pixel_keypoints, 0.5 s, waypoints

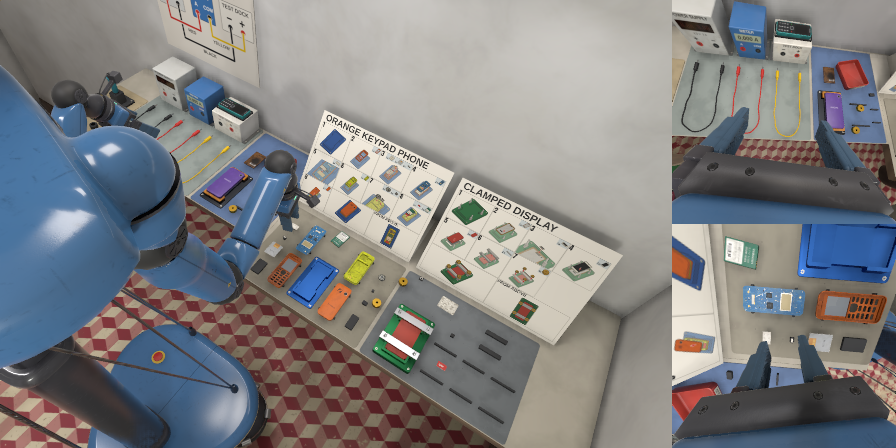R -130 -9 1233, 3 61 79, -31 76 -57, 39. L -552 -285 1221, 34 7 94, 78 54 -33, 94. Base. Camera 1879, 8 -60 -80

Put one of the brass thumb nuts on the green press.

R412436538430449540438470545 L272329500320364500295336500 B500500500
